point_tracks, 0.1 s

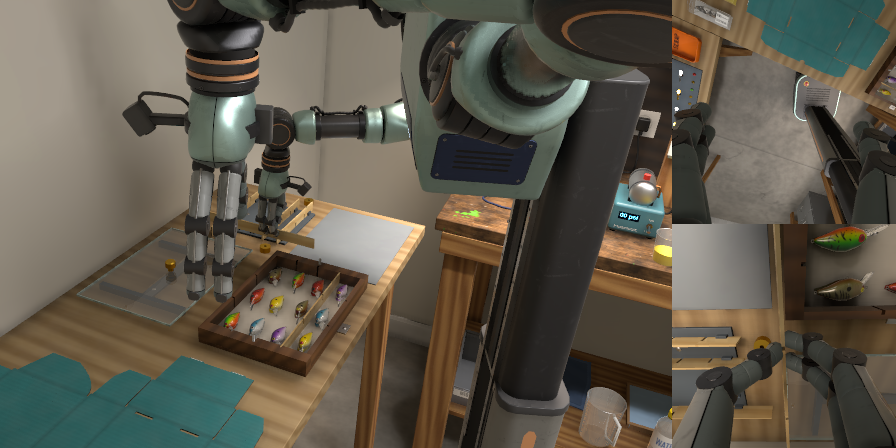R -141 9 1433, -9 87 49, -35 43 -83, 0, tips 0 -8 144, 12 6 146, -12 6 146. L -104 15 610, -6 88 46, 4 -46 89, 126, tips 0 75 145, 12 -74 147, -12 -74 147. Base. Camera 763, 7 -88 -46
0: (273.9, 177.9, 1.375)
1: (273.2, 225.0, 1.441)
2: (269.3, 228.9, 1.425)
3: (0.000, -0.008, 0.144)
4: (0.012, 0.006, 0.146)
5: (-0.012, 0.006, 0.146)
10: (222.5, 116.9, 0.554)
11: (237.6, 205.5, 0.674)
12: (208.4, 281.5, 0.545)
13: (0.000, 0.075, 0.145)
14: (0.012, -0.074, 0.147)
15: (-0.012, -0.074, 0.147)
base: (0.000, 0.000, 0.000)

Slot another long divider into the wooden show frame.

0: (281.4, 187.6, 1.334)
1: (278.2, 234.5, 1.403)
2: (278.1, 239.5, 1.385)
3: (0.000, 0.014, 0.130)
4: (0.012, -0.011, 0.136)
5: (-0.012, -0.014, 0.136)
10: (222.2, 117.0, 0.554)
11: (237.5, 205.6, 0.674)
12: (208.1, 281.6, 0.545)
